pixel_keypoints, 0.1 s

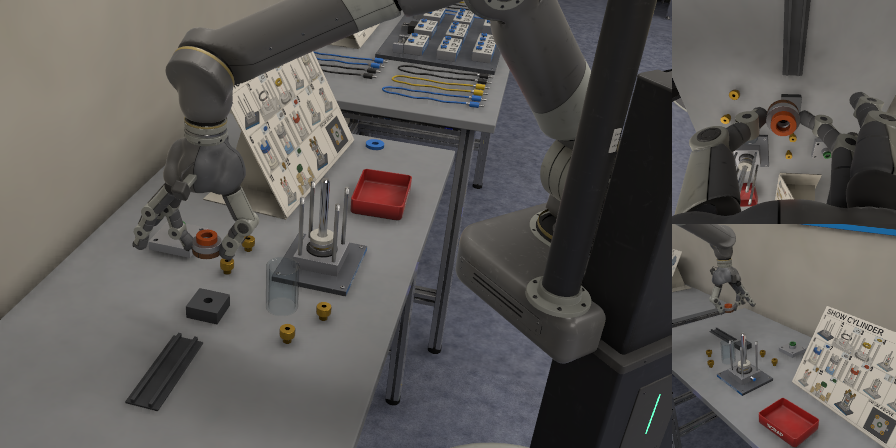R -196 27 1188, -8 85 53, -96 -22 20, 40, tips 0 -34 176, 30 94 176, 0 29 178, -30 105 172. Base. Camera 824, 6 -86 -51

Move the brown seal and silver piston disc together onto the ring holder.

R351475496365581496338571494t500512497i500500500m500484496r500503498 B500500500
